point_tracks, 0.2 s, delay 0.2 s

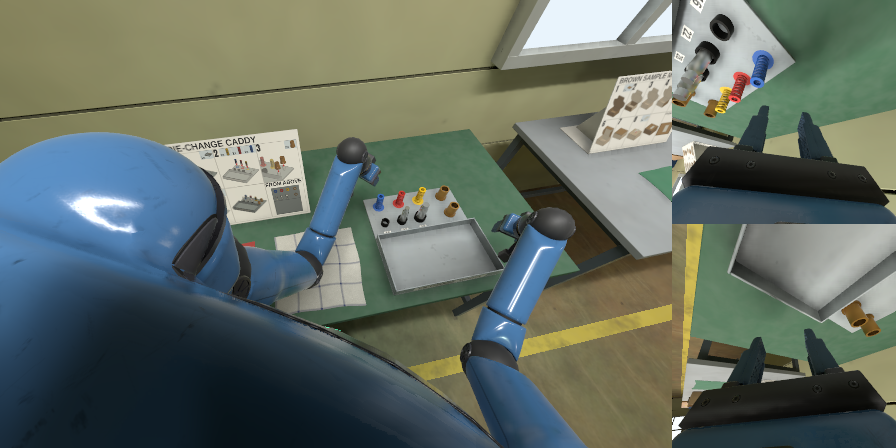R 516 26 724, 28 11 96, -84 -45 29, 56. L 111 -156 814, 32 10 94, -77 -55 32, 43. Base. Camera 760, 0 -54 -84
0: (525.7, 228.3, 0.610)
1: (520.0, 237.7, 0.713)
2: (493.5, 226.0, 0.735)
10: (360.1, 165.4, 0.701)
11: (360.3, 172.6, 0.824)
12: (375.4, 181.5, 0.805)
base: (0.000, 0.000, 0.000)

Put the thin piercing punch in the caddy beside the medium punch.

0: (525.8, 228.3, 0.610)
1: (520.1, 237.7, 0.713)
2: (493.6, 226.1, 0.735)
10: (357.3, 164.7, 0.702)
11: (357.8, 171.6, 0.825)
12: (372.9, 180.6, 0.806)
